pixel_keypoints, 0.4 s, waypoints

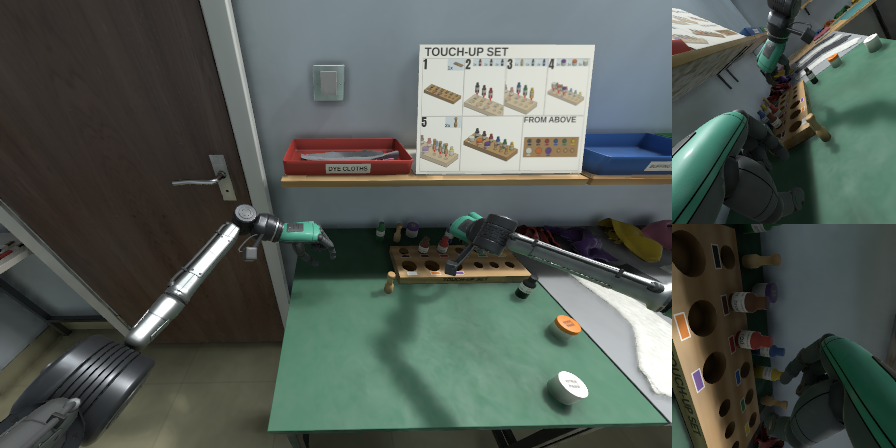R 379 56 627, 66 42 62, -37 -55 75, 21, tips 15 22 124, 15 72 125, 6 44 74, -10 40 66, -22 40 59. L -34 93 598, 43 70 57, -89 42 16, 21, tips 15 -22 124, 15 -71 125, 6 -44 75, -10 -40 66, -22 -39 59. Base. Head 0 28. Camera 1296, 0 -81 -59

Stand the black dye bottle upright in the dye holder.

R693534424709568425689550439t500500500i500500500m500500500r500500500l500500500 L463504500479556501494545499t500499500i500500500m500500500r500500500l500500500
